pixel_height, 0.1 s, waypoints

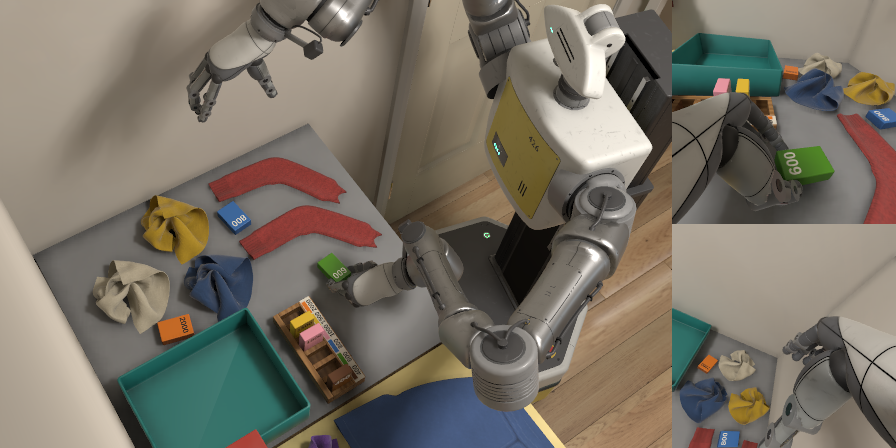R -104 1021 856, 0 100 0, -94 0 -34, 104, tips 9 -10 133, 25 112 135, 7 113 135, -11 113 131. L 95 1465 773, -43 75 51, 77 0 64, 22, tips 14 -22 134, 16 -73 135, 7 -47 69, -11 -45 61. Base. Camera 1504, 5 85 52, 100 -6 0

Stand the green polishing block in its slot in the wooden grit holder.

R236101484500500500500 L340268097479502484485t501485497i502514497m500498499r500500500 B499500500
